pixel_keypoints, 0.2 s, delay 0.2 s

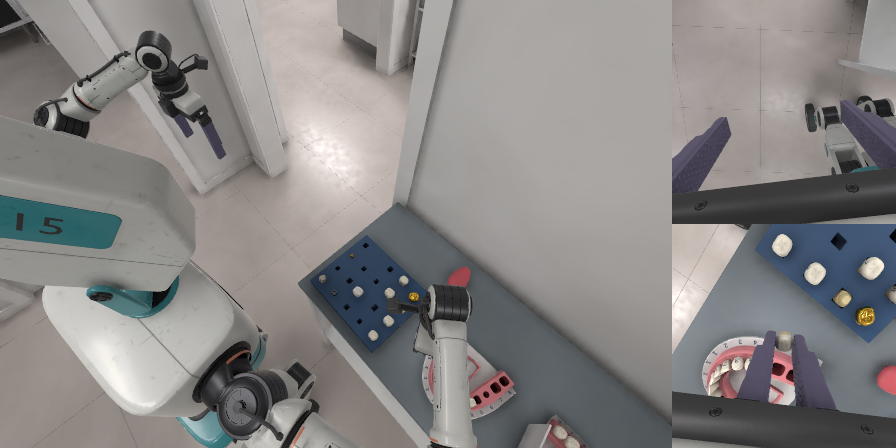R 199 264 777, 5 51 86, 34 -82 46, 20. L -362 -223 905, 6 51 86, 78 51 -36, 128. Base. Camera 1786, -5 -51 -86

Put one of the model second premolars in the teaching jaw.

R632696446617721453615698452 L348324500386394500351361500 B500500500
